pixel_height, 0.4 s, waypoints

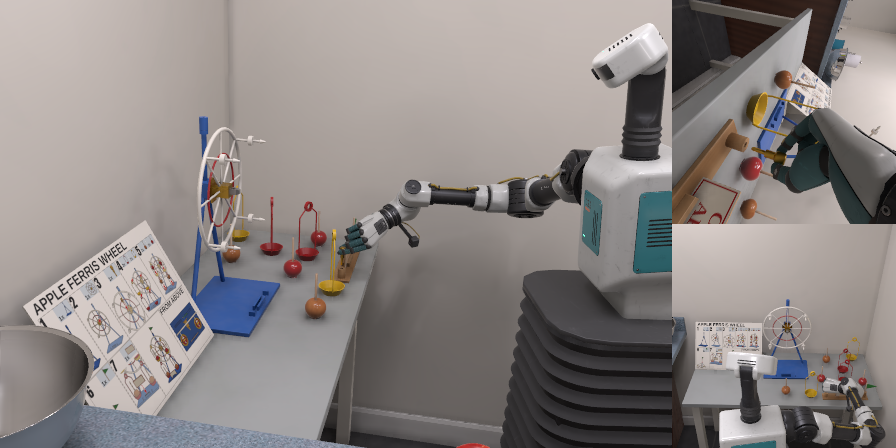R 47 648 1613, -85 50 14, -16 0 -99, 4, tips 15 32 124, 17 57 125, 6 44 63, -10 41 57, -21 41 52. Base. Camera 738, 1 34 94, 100 -4 0

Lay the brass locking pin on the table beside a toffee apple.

R329217185500503500497t501509497i501490497m500501499r500502499l500501499 B500500500
